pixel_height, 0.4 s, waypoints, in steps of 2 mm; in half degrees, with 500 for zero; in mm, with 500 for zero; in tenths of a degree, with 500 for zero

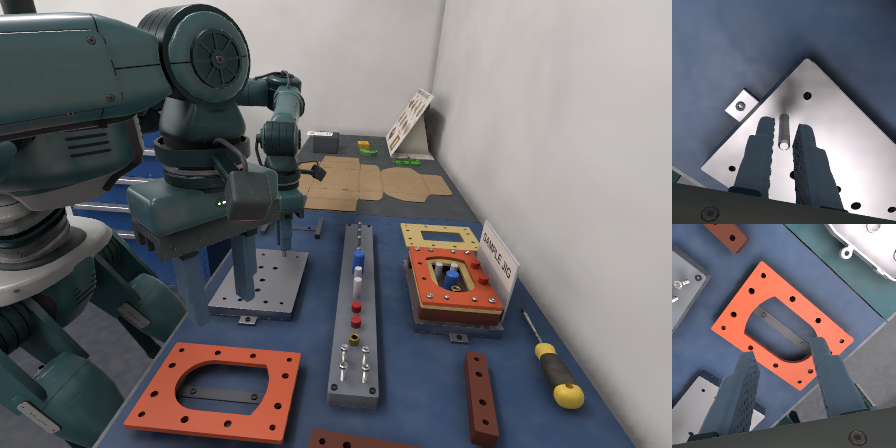R -100 214 273, 0 100 0, -66 0 -75, 40. L -92 348 632, 0 100 0, 43 0 -90, 16. Base. Camera 1202, 2 43 90, 100 -4 0

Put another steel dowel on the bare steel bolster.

R221297494 L283241427500500500497 B500500500
